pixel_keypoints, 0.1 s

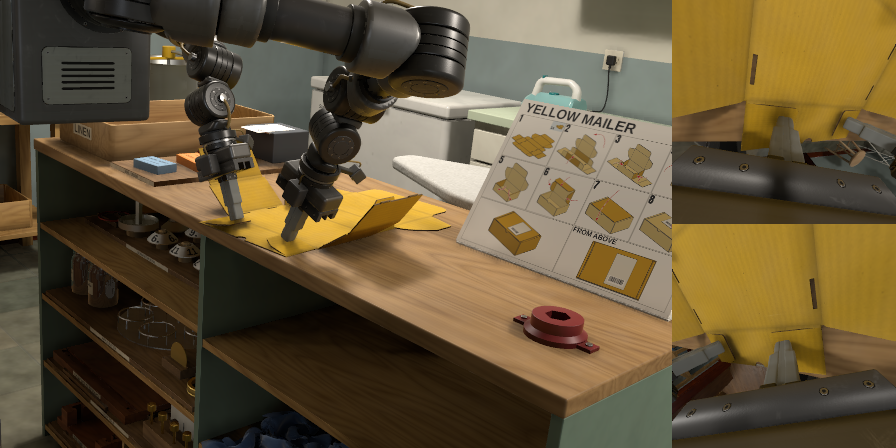R -81 16 1429, -38 77 52, 64 62 -45, 0. L -186 -20 1518, 23 97 0, 70 -17 -69, 0. Base. Camera 454, 8 -95 -29

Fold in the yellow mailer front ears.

R479407494451485495457496494 L386375496403468498396471498
